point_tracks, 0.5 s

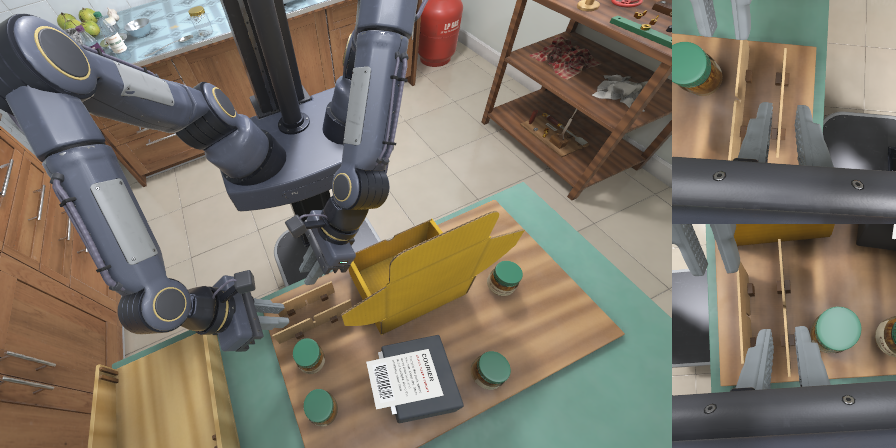R -105 167 606, 60 26 76, 40 73 -56, 19. L -53 96 649, -41 68 60, -39 -73 56, 19. Base. Camera 719, -12 -57 -82
0: (221.3, 310.4, 0.515)
1: (274.4, 305.3, 0.617)
2: (280.7, 324.0, 0.595)
10: (332.6, 230.9, 0.577)
11: (304.2, 264.0, 0.660)
12: (311.2, 280.3, 0.638)
base: (0.000, 0.000, 0.000)

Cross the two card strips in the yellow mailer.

0: (237.5, 324.9, 0.571)
1: (283.7, 318.1, 0.673)
2: (289.8, 335.6, 0.651)
10: (337.6, 251.4, 0.632)
11: (310.8, 279.5, 0.716)
12: (317.4, 295.0, 0.694)
